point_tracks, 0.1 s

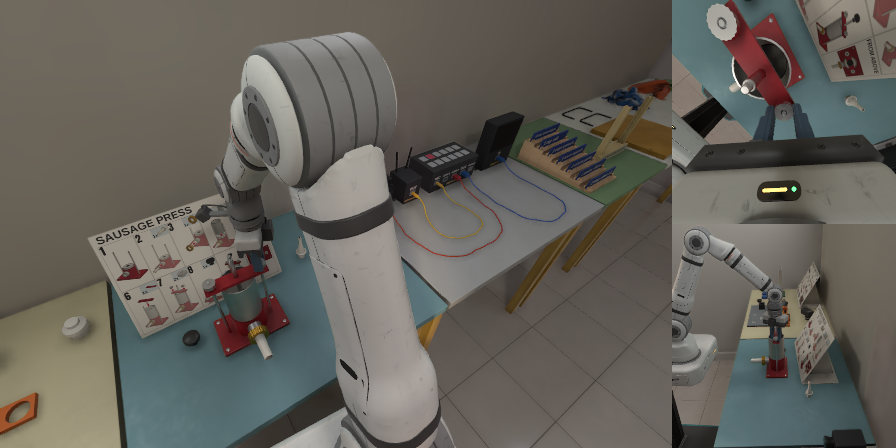R -179 86 723, 0 74 67, -10 -67 74, 25. Base. Camera 775, 0 -74 -67
0: (248.0, 221.6, 0.642)
1: (257.0, 267.7, 0.706)
2: (258.7, 252.9, 0.739)
base: (0.000, 0.000, 0.000)

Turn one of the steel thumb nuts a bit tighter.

0: (248.0, 221.6, 0.643)
1: (256.5, 270.1, 0.701)
2: (259.2, 250.8, 0.745)
